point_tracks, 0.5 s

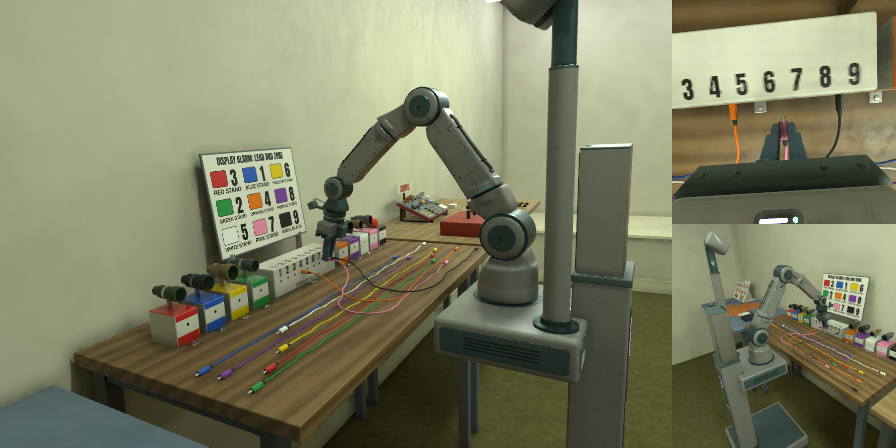R -27 102 1474, -16 94 30, 51 -18 84, 11. Base. Camera 440, -5 -98 -18
0: (332.3, 219.3, 1.438)
1: (323.8, 256.6, 1.461)
2: (329.0, 254.3, 1.487)
base: (0.000, 0.000, 0.000)

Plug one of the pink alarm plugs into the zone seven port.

0: (333.8, 225.5, 1.464)
1: (326.1, 261.7, 1.492)
2: (329.5, 260.0, 1.509)
